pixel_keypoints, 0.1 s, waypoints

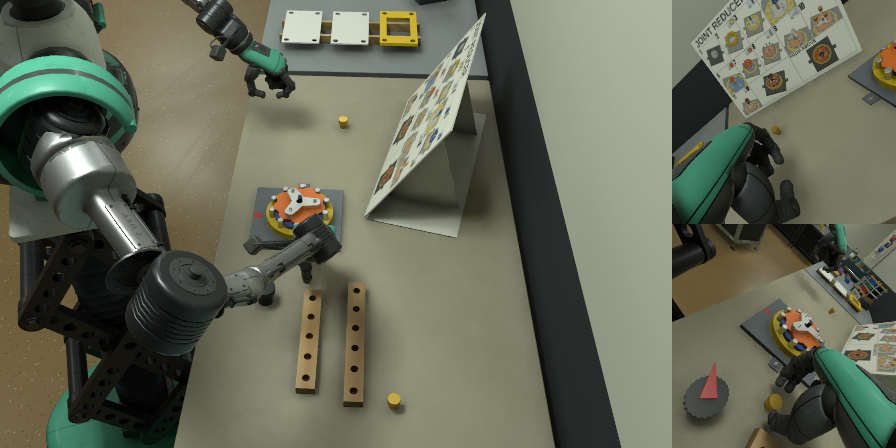R -56 81 1331, -1 68 73, -10 -73 68, 30, tips 15 25 124, 23 70 125, 6 70 125, -10 40 66, -22 39 59. L -144 -280 1599, 1 70 72, -100 -3 3, 11, tips 17 -28 106, 17 -66 108, 6 -44 74, -10 -40 66, -21 -39 59. Base. Camera 1051, 0 -70 -72

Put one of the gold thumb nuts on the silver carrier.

R468505507470582509469557504t500505500i500495500m500495500r500500500l500501500 L431242500428312500442312500t501500500i500500501m500500499r500500500l500500500 B500500500
